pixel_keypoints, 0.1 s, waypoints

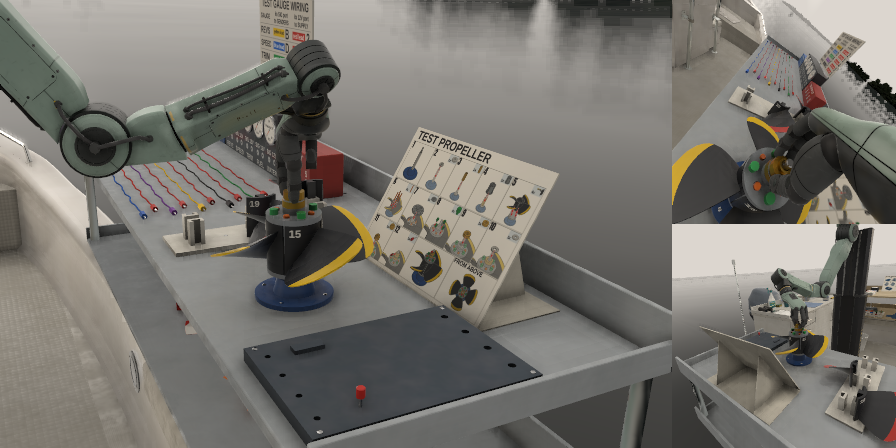R -79 -64 1323, -2 94 33, -16 -33 93, 28, tips 19 30 148, 31 74 149, 8 78 149, -13 48 75. Base. Camera 1466, 1 -94 -33

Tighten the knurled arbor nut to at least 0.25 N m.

R455348500454450506457443495t505540485i497480492m499480491r500501495 B500500500
